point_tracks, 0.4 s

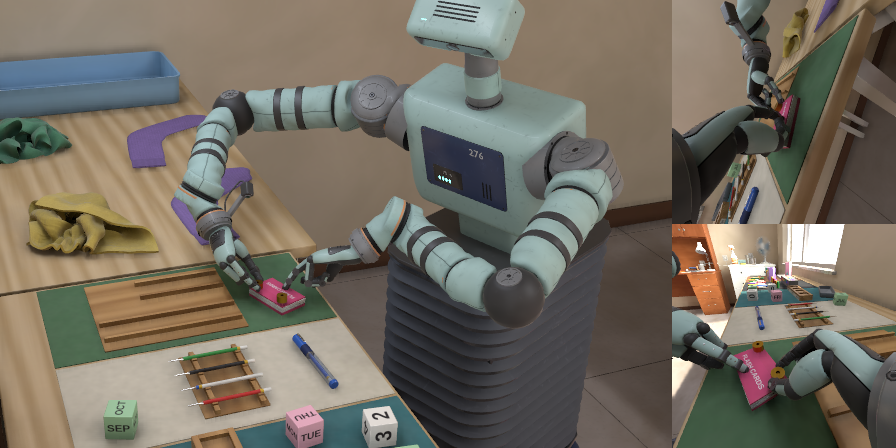R -141 102 1690, 67 72 21, -18 42 -89, 8, tips 12 24 104, 14 53 107, 5 38 53. L -38 129 1684, -31 93 19, 95 31 7, 0, tips 28 -65 79, 24 -92 102, 5 -34 53. Base. Camera 868, 4 -90 -44
0: (208.4, 232.4, 1.665)
1: (257.5, 277.1, 1.702)
2: (253.4, 284.7, 1.677)
3: (0.012, 0.024, 0.104)
4: (0.014, 0.053, 0.107)
5: (0.005, 0.038, 0.053)
10: (334.7, 232.9, 1.662)
11: (318.8, 297.8, 1.685)
12: (308.0, 294.4, 1.684)
13: (0.028, -0.065, 0.079)
14: (0.024, -0.092, 0.102)
15: (0.005, -0.034, 0.053)
base: (0.000, 0.000, 0.000)

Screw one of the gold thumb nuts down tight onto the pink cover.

0: (208.2, 234.0, 1.665)
1: (258.3, 276.8, 1.709)
2: (252.3, 288.1, 1.672)
3: (0.013, 0.014, 0.105)
4: (0.013, 0.061, 0.105)
5: (0.005, 0.037, 0.059)
10: (331.0, 238.6, 1.666)
11: (318.9, 304.2, 1.689)
12: (308.0, 301.4, 1.688)
13: (0.028, -0.065, 0.080)
14: (0.025, -0.069, 0.106)
